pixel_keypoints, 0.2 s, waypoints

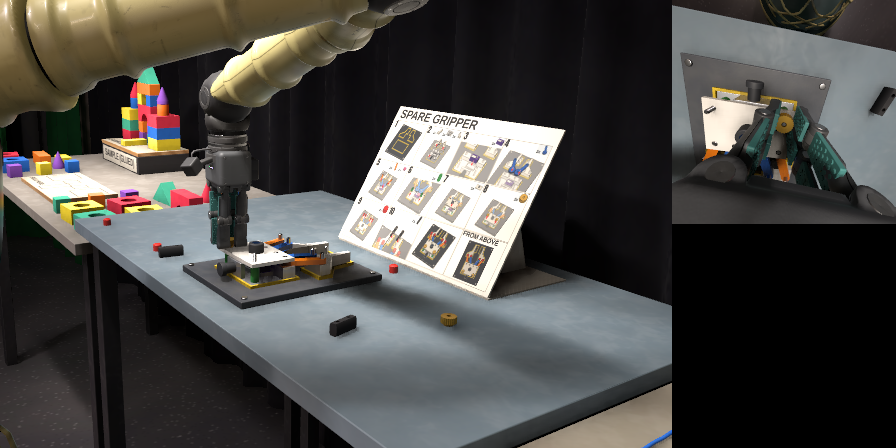R -182 18 1263, -2 97 25, -46 -23 86, 19. Base. Camera 408, 2 -97 -25

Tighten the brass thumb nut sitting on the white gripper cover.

R392410501393517506394512495 B500500500
